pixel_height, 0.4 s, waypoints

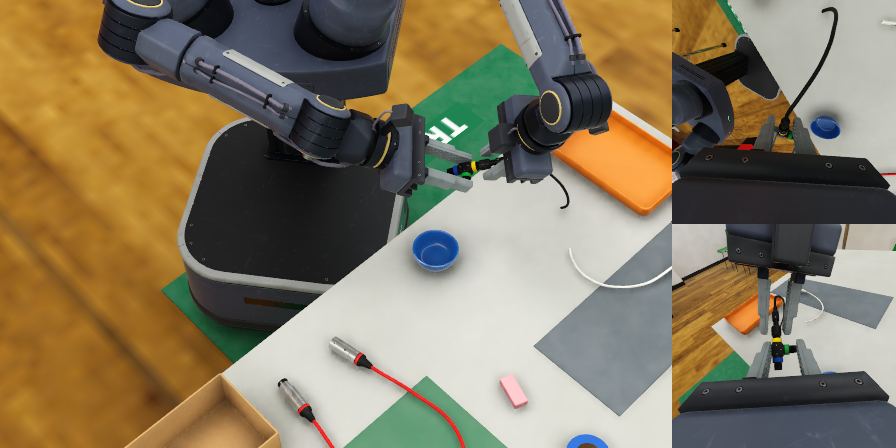R 131 1163 978, 88 47 1, -5 11 -99, 35. L 172 1154 985, -37 87 33, 7 38 -92, 25. Camera 1284, -3 79 61, 100 4 0

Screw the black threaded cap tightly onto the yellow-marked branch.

R461170121500500500484 L490161130504499500500
